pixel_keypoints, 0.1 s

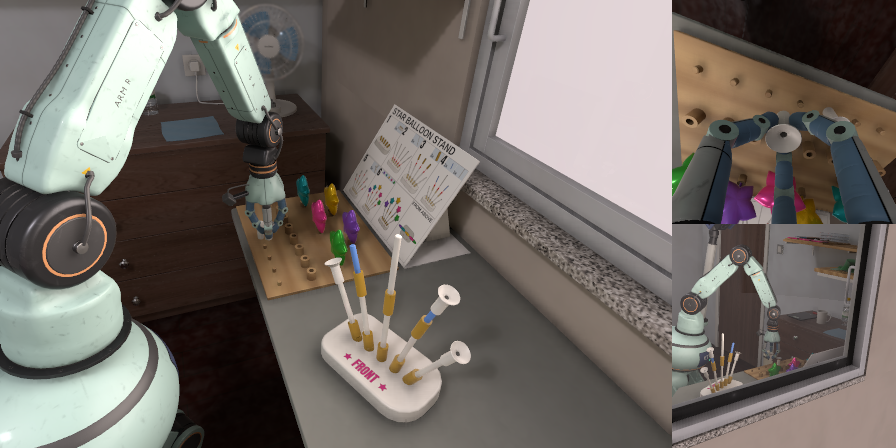R -161 13 1003, -2 83 55, -18 -54 82, 12, tips 0 -15 147, 12 7 147, -11 7 146. Base. Camera 652, 3 -83 -56

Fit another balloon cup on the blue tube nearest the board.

R435437457440511461440505452t500507497i491494495m507496497 B500500500
